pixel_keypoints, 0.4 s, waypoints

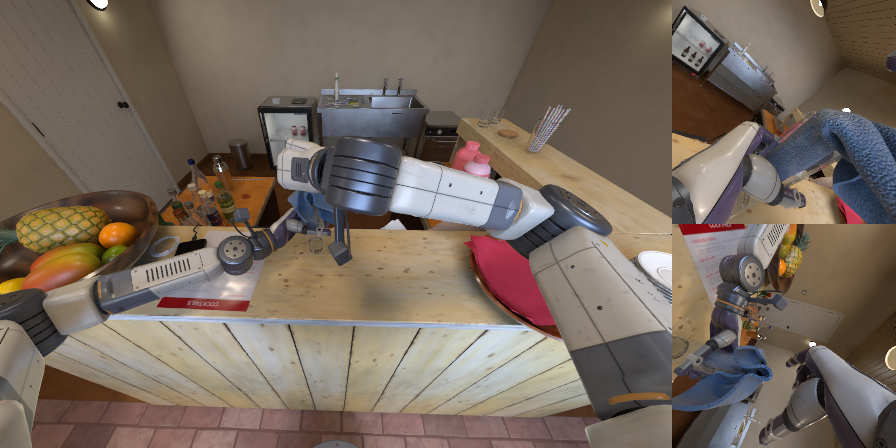R -47 -98 441, 15 -26 95, -99 -11 13, 66, tips 15 -8 124, 15 102 125, 6 43 74, -10 40 66, -22 39 60. L -29 -8 577, 100 1 9, 6 66 -74, 36, tips 16 -4 127, 21 -58 125, 4 -51 124, -12 -57 121, -28 -73 110. Base. Head 2 42. Camera 1581, 0 -74 -67

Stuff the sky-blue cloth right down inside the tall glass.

R456381496497419507453413508t500502500i500500501m500500500r500500499l500500500 L441493500488502509488487489t500491501i499510497m501500500r500502499l500500500 B500500500
